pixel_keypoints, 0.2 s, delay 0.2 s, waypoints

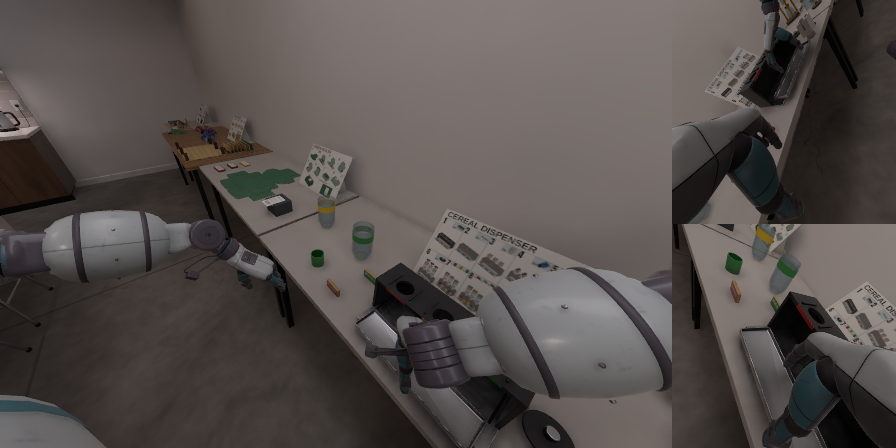R 173 340 565, 4 88 48, 25 -47 85, 104, tips 21 -4 153, 30 120 154, 6 122 154. L -229 202 727, 1 68 73, -100 -5 7, 59, tips 21 -3 153, 21 -112 154, 9 -54 93. Base. Camera 683, 0 -83 -56

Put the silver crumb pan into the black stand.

R567653498572746475557667501t500500500i500499500m500498501 L419561502415590501442593500t500500500i500500500m500500500 B500500500
